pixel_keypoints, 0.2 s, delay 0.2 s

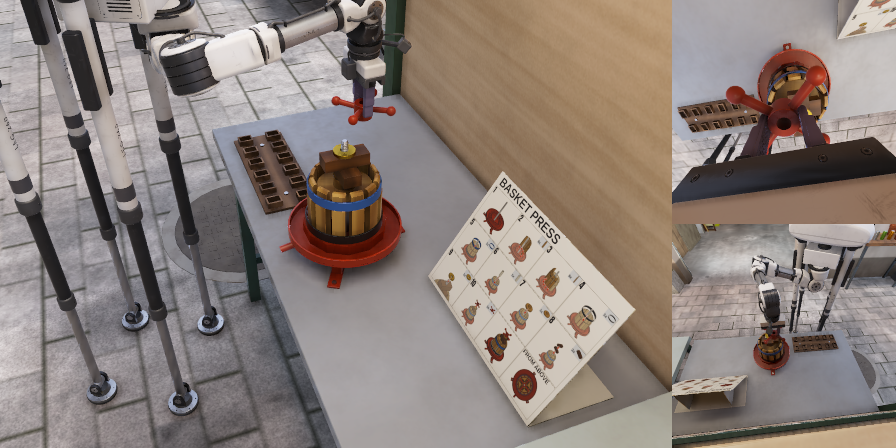R 59 -255 1397, 1 77 64, 39 59 -71, 38. Base. Camera 1798, -1 -77 -64

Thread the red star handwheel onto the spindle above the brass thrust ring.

R518251477515326469520334488 B500500500
